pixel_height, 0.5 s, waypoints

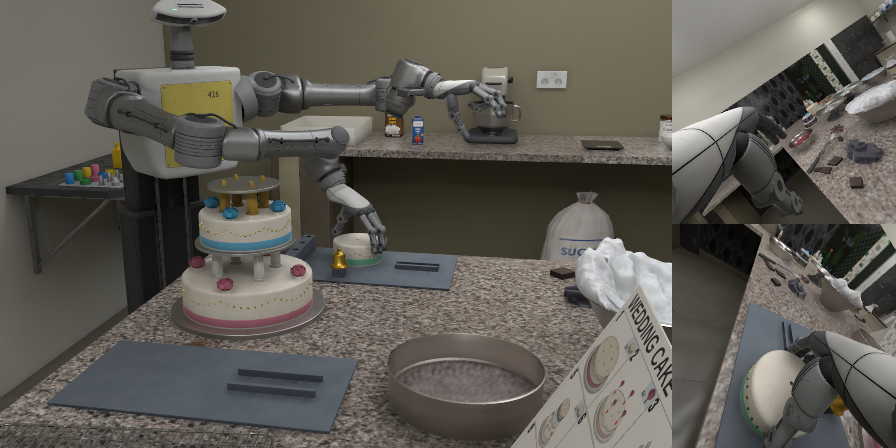R 49 503 1670, 0 100 -1, 79 0 -62, 104, tips 9 -12 131, 25 117 131, 7 119 132, -12 116 130. L 346 224 1720, 48 82 -30, -69 57 45, 89, tips 10 2 134, 26 -104 135, 7 -103 136, -11 -43 72. Base. Camera 547, 0 26 96, 100 1 0

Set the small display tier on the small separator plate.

R358236059501501500495t499532503i499484504m500484502r501492502 L481123323500501501501t500500500i500500500m500500500r500500500 B500500500
